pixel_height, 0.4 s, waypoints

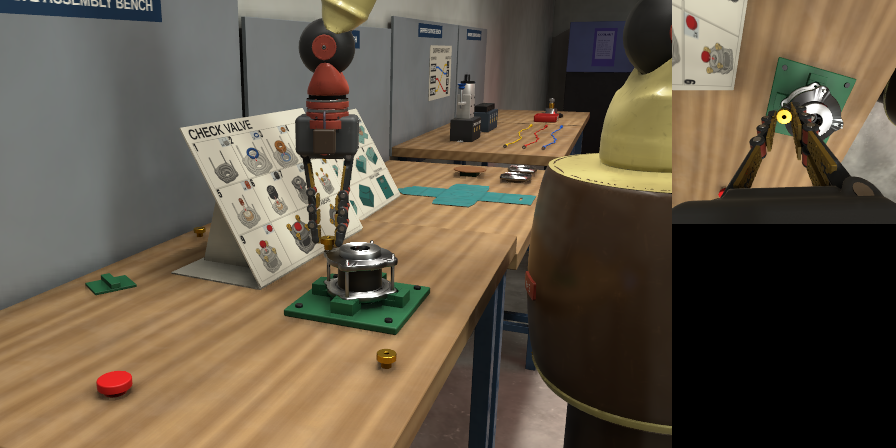R -13 273 981, 0 100 1, 99 0 -11, 23. Base. Camera 390, 0 26 97, 100 0 0

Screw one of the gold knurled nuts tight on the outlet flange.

R327229117499605501477 B500500500
